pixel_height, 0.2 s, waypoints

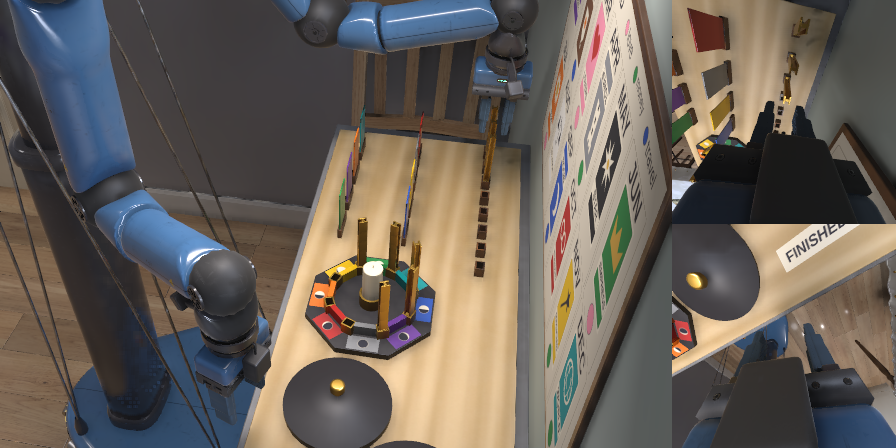R -130 874 587, 0 100 0, -50 0 -87, 54. L 278 824 1120, -1 100 0, 98 1 -18, 28. Base. Camera 989, 0 69 72, 100 0 0

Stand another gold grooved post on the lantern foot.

R239395115 L494127154500500499500 B500500500
